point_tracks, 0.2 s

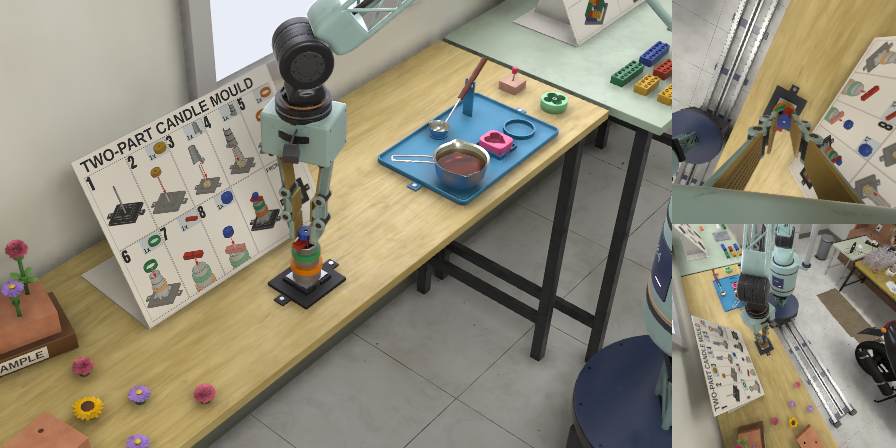R -52 3 1772, 0 77 63, -93 -24 29, 25. Camera 1253, 0 -78 -63
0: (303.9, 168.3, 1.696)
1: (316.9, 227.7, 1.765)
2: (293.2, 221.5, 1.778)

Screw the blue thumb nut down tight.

0: (303.7, 168.3, 1.696)
1: (310.0, 226.3, 1.768)
2: (299.8, 222.8, 1.775)
